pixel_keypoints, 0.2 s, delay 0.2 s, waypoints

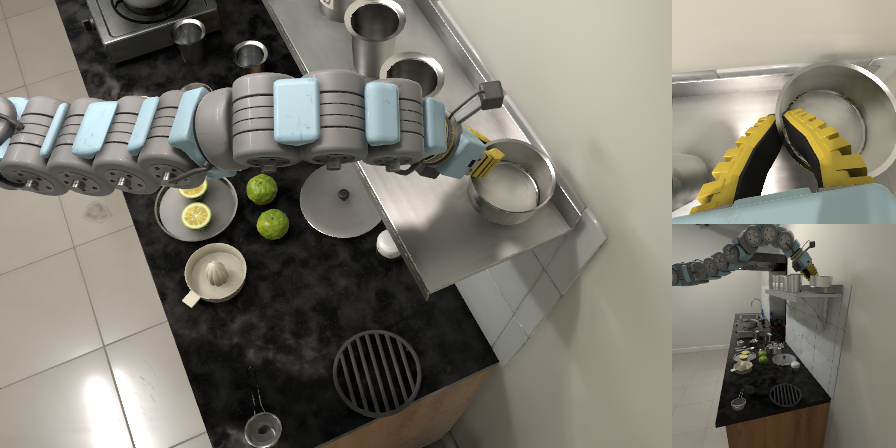R 202 -92 905, 64 7 77, 53 68 -50, 0. Base. Camera 1376, 0 -47 -88

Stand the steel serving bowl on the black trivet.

R566397485614411485622422488 B500500500
